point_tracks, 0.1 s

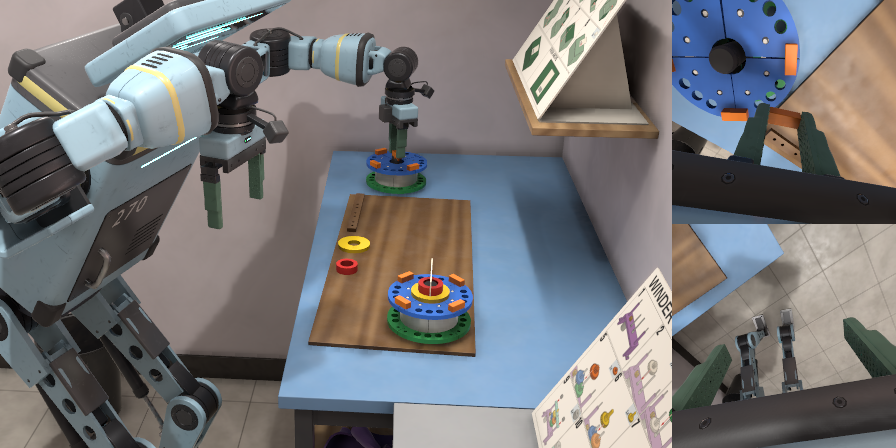R -149 -29 1320, 0 91 42, -42 38 -83, 110. L 146 -176 2106, -1 91 41, 36 39 -85, 29. Base. Camera 841, 0 -91 -42
0: (231.7, 127.2, 1.269)
1: (256.7, 188.6, 1.373)
2: (212.4, 220.2, 1.266)
10: (398.3, 100.6, 2.057)
11: (400.5, 152.6, 2.086)
12: (391.9, 146.0, 2.127)
base: (0.000, 0.000, 0.000)

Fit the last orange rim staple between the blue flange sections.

0: (231.9, 127.2, 1.269)
1: (256.8, 188.7, 1.373)
2: (212.5, 220.3, 1.266)
10: (409.7, 94.1, 2.108)
11: (412.0, 144.2, 2.142)
12: (402.8, 139.2, 2.175)
